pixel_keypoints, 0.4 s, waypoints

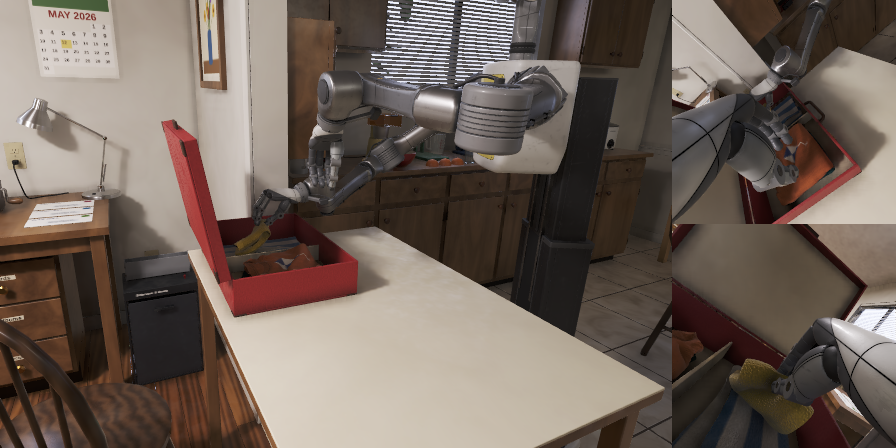R -229 -4 1360, -56 83 0, -71 -48 -51, 4, tips 17 39 135, 18 60 136, 7 59 136, -12 52 132. L -16 -99 1059, -1 97 23, 33 22 -92, 30, tips 15 -27 134, 25 -74 135, 6 -74 135, -12 -74 132. Base. Camera 522, 3 -95 -30

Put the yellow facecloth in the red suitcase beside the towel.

R448453504434507511430505515t504532485i503480491m499489494r500499500 L492360500496438503490435497t500501500i500500500m500499500r500500500 B500500500
